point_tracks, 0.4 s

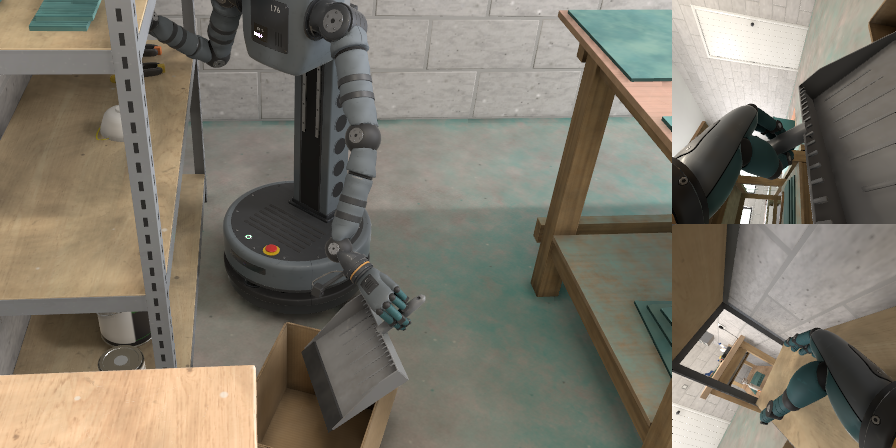R -517 -404 1825, 36 57 -74, -93 23 -28, 96, tips 15 -12 123, 21 106 124, 4 106 125, -13 107 122, -28 104 102. L 151 220 1727, 71 63 31, -15 -30 94, 0, tips 15 -37 122, 23 -48 123, 6 -48 123, -10 -44 56, -22 -41 51. Camera 1601, 4 -80 -59
0: (107.1, 31.0, 1.914)
1: (139.4, 46.7, 1.841)
2: (89.4, 55.0, 1.809)
3: (0.015, -0.012, 0.123)
4: (0.021, 0.106, 0.124)
5: (0.004, 0.106, 0.125)
6: (-0.013, 0.107, 0.122)
7: (-0.028, 0.104, 0.102)
10: (365.0, 289.7, 1.689)
11: (401.9, 320.3, 1.736)
12: (404.0, 324.1, 1.717)
13: (0.015, -0.037, 0.122)
14: (0.023, -0.048, 0.123)
15: (0.006, -0.048, 0.123)
16: (-0.010, -0.044, 0.056)
17: (-0.022, -0.041, 0.051)

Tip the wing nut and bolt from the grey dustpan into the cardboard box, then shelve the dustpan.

0: (107.2, 31.0, 1.914)
1: (139.5, 46.7, 1.841)
2: (89.5, 54.9, 1.809)
10: (364.5, 289.0, 1.685)
11: (400.7, 320.4, 1.732)
12: (402.9, 324.1, 1.713)
13: (0.018, -0.058, 0.114)
14: (0.019, -0.035, 0.117)
15: (0.006, -0.045, 0.121)
16: (-0.010, -0.043, 0.055)
17: (-0.022, -0.042, 0.051)
